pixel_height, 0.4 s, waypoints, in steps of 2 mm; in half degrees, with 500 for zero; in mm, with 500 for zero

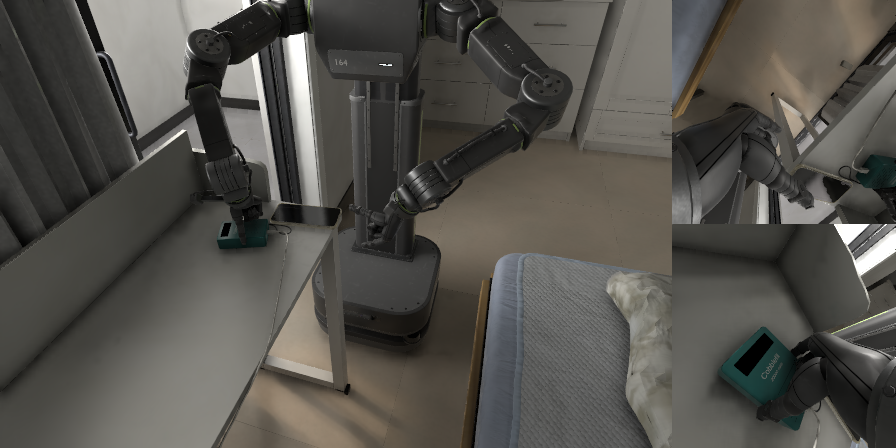R -246 641 826, 6 98 -19, -4 19 98, 47, tips 14 -1 105, 11 81 105, 5 37 55, -8 33 49, -17 32 45. L 18 608 779, -84 28 46, -24 -96 14, 61, tips 13 10 103, 13 -89 104, 5 -37 62, -9 -34 56, -18 -33 50. Camera 1414, -3 61 79, 100 6 0

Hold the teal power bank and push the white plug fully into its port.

R225228386495450515485t500542496i505455493m500500500r500500500l500500500 L354218407459532486501t500501500i500500500m500500500r500500499l500500500
